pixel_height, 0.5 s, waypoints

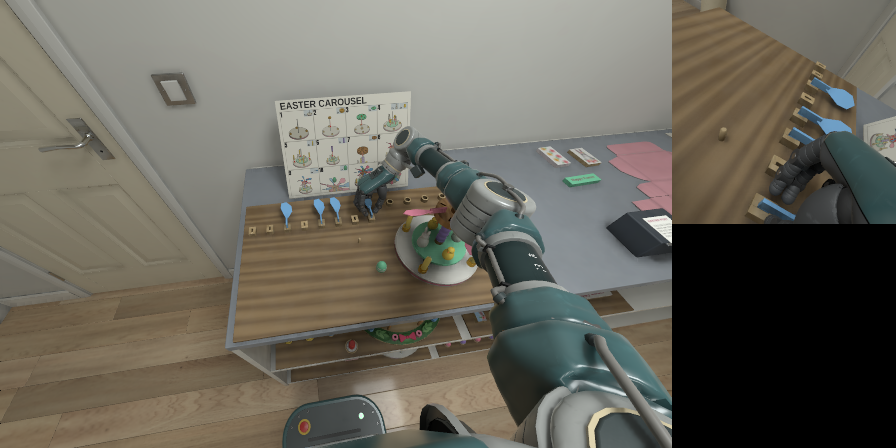R 105 576 507, 3 98 -20, -99 0 -16, 16, tips 15 31 125, 24 62 125, 7 62 125, -10 40 66, -21 39 59. Base. Camera 618, 0 79 62, 100 0 0

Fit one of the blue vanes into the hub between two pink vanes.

R369209042500500500488t500507500i500494500m500493500r500500500l500500500 B500500500
